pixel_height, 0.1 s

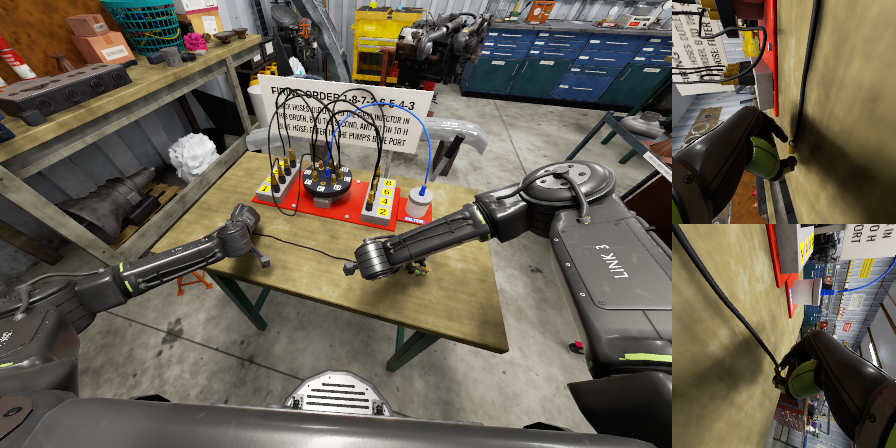R 229 525 297, 70 69 -19, 27 0 96, 2, tips 16 35 124, 16 58 125, 6 45 63, -10 42 56, -22 42 51. L -311 552 467, -68 64 36, -45 2 -89, 14, tips 15 -26 124, 15 -67 125, 7 -44 74, -10 -40 66, -21 -40 59. Base. Head 3 49. Camera 571, 0 76 65, 100 0 0

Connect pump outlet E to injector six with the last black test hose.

R421267046500500500498t502513496i502486495m500500501r500500500l500500500 L239225014500500500501t500500500i500500500m500500500r500500500l500500500 B500500500 E499500
